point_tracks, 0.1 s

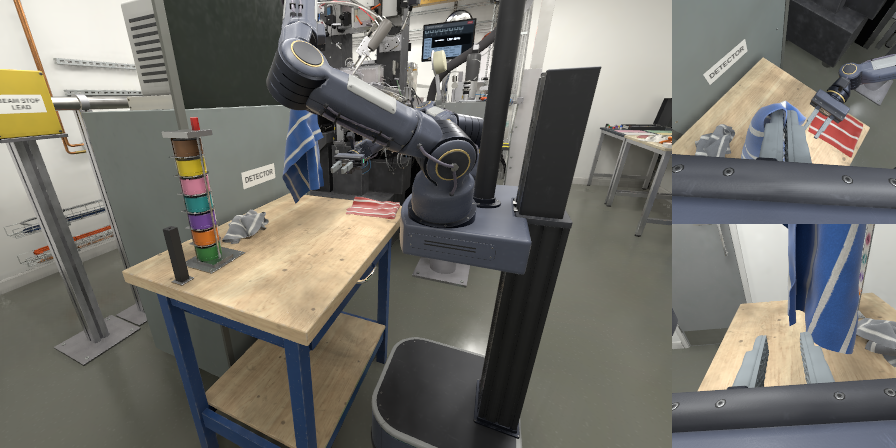R 9 -197 1124, -44 48 -76, -89 -14 42, 31. L -91 -459 909, -6 35 93, 99 -8 10, 2. Base. Camera 1247, -3 -93 -37
0: (350.7, 158.2, 1.215)
1: (344.0, 169.4, 1.113)
2: (331.3, 168.4, 1.135)
10: (302.6, 28.6, 0.797)
11: (307.7, 66.8, 0.910)
12: (300.3, 67.0, 0.908)
base: (0.000, 0.000, 0.000)

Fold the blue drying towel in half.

0: (350.9, 162.0, 1.224)
1: (344.3, 174.0, 1.123)
2: (331.7, 172.9, 1.145)
10: (302.7, 28.5, 0.797)
11: (307.5, 66.8, 0.910)
12: (300.7, 67.0, 0.908)
